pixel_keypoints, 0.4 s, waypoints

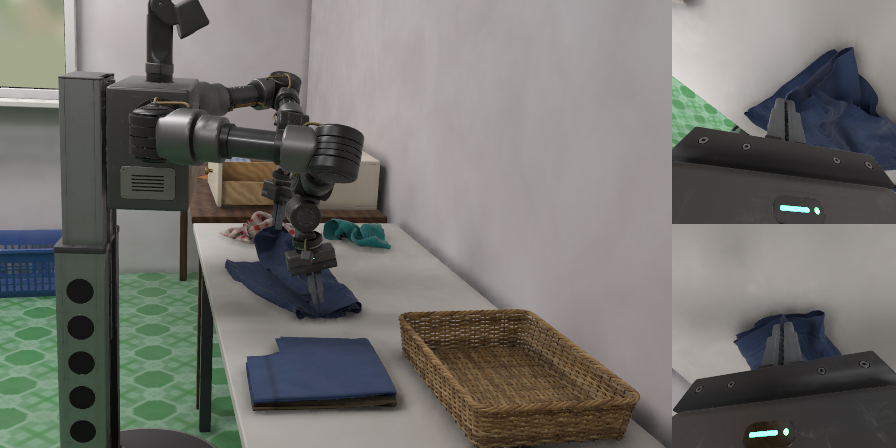R -43 172 1811, 15 94 31, -96 21 -16, 3. L -168 2 2205, -16 96 22, 78 26 -57, 2. Base. Camera 666, 6 -97 -24

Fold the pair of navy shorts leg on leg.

R481527500495596501483600500 L456424499454487499445483499 B500500500
